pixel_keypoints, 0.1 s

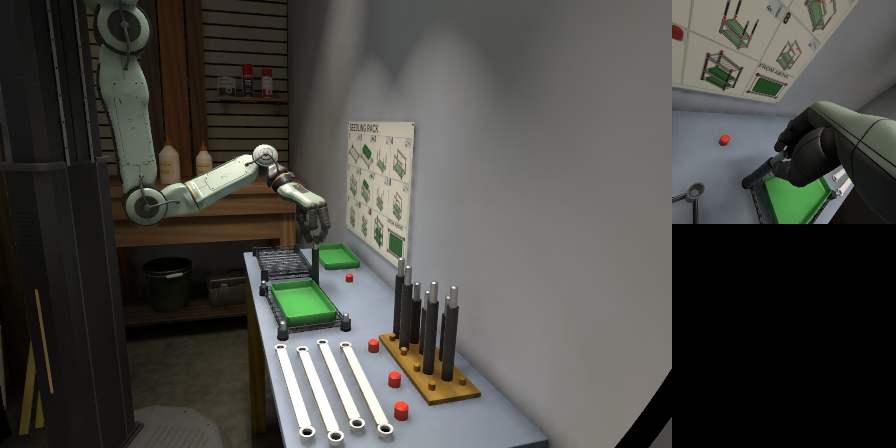R -62 38 1224, 11 98 17, 86 -1 -50, 14, tips 19 40 149, 30 73 150, 8 73 150, -13 50 75. Base. Camera 476, 2 -97 -23

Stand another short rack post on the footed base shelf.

R472448497470510499484510495t500494500i500505500m501505500r500499505 B500500500
